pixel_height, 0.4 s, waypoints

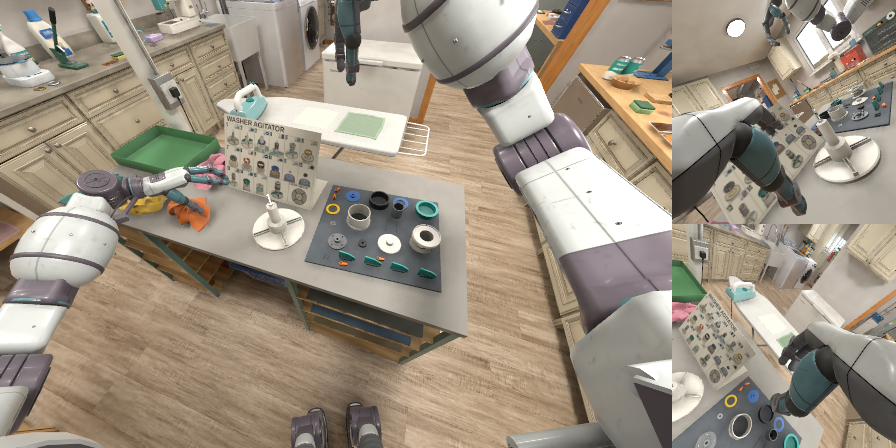R 28 179 568, 0 100 0, -11 0 99, 54, tips 22 21 153, 34 95 155, 9 95 154. L -413 528 528, 52 80 28, -70 60 -39, 119, tips 21 14 152, 30 -130 154, 6 -130 154. Base. Head -6 52. Camera 702, 0 79 61, 100 0 0

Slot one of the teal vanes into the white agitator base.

R348067524500500500499t500500500i500499500m500499500 Lt500500500i500500500m500500500 B500500500
